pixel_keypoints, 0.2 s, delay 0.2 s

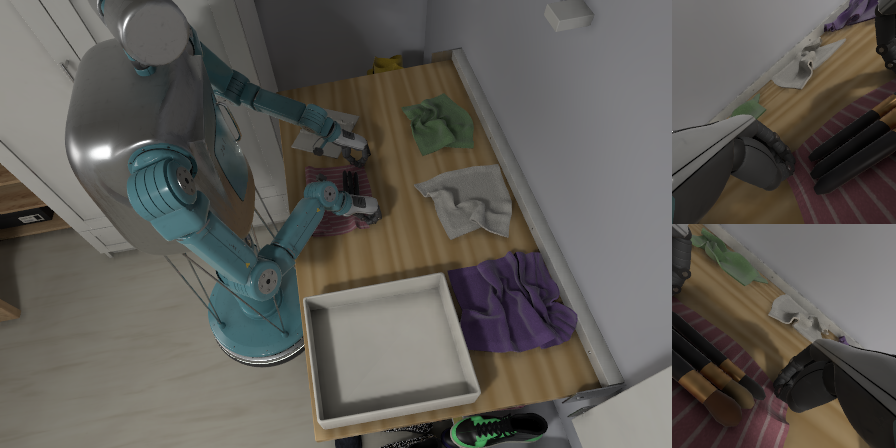R 90 -15 1338, 14 46 88, 99 -15 -7, 0, tips 15 48 121, 20 55 124, 4 52 123. L 68 -192 1454, 15 60 79, -98 17 7, 0, tips 16 -46 121, 21 -53 123, 4 -55 123. Base. Camera 1915, -11 -54 -84

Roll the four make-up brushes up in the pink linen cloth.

R526460500525492500534490500t500497503i500497501m500499502 L516367500516410500524408500t503480490i499514493m501507497 B500500500
